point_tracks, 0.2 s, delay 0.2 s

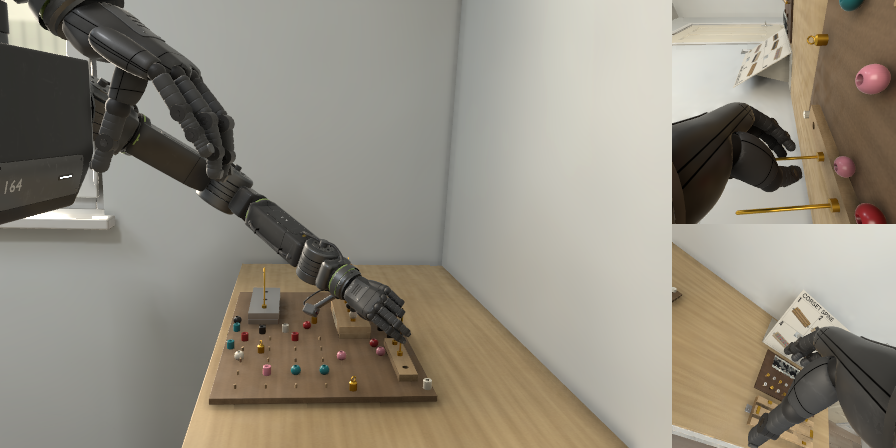R -138 -48 414, -4 98 20, 100 5 -8, 81, tips 13 -10 103, 18 89 104, 3 90 105, -11 90 102, -24 88 86. L 109 187 893, 76 64 9, -17 6 98, 16, tips 12 -25 105, 20 -54 106, 5 -53 105, -8 -34 55, -18 -33 50. Base. Camera 416, 3 -98 -20
0: (155.5, 0.5, 0.391)
1: (99.1, 159.3, 0.418)
2: (222.5, 164.9, 0.410)
3: (0.013, -0.010, 0.103)
4: (0.018, 0.089, 0.104)
5: (0.003, 0.090, 0.105)
6: (-0.011, 0.090, 0.102)
7: (-0.024, 0.088, 0.086)
10: (345.2, 288.2, 0.882)
11: (395.8, 331.1, 0.911)
12: (402.0, 334.1, 0.875)
13: (0.012, -0.025, 0.105)
14: (0.020, -0.054, 0.106)
15: (0.005, -0.053, 0.105)
16: (-0.008, -0.034, 0.055)
17: (-0.018, -0.033, 0.050)
base: (0.000, 0.000, 0.000)

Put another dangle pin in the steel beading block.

0: (155.5, 0.4, 0.391)
1: (99.0, 159.2, 0.418)
2: (222.4, 164.8, 0.410)
10: (345.1, 288.3, 0.882)
11: (397.0, 331.8, 0.903)
12: (400.5, 333.5, 0.883)
13: (0.012, -0.034, 0.105)
14: (0.020, -0.044, 0.106)
15: (0.005, -0.046, 0.105)
